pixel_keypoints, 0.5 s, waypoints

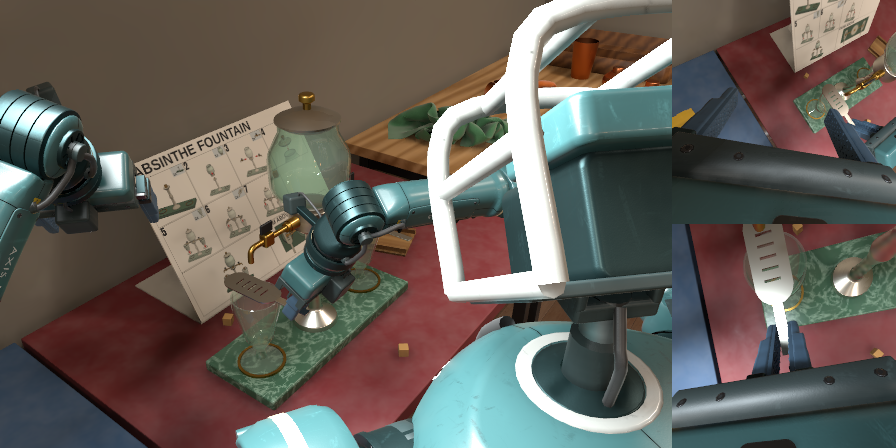R -56 116 868, -37 62 69, 59 -42 69, 11. L -269 -8 711, -9 32 94, 99 -11 13, 102. Base. Camera 709, -1 -86 -51

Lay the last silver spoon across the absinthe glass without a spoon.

R491554504456632508465621500 L235428500 B500500500
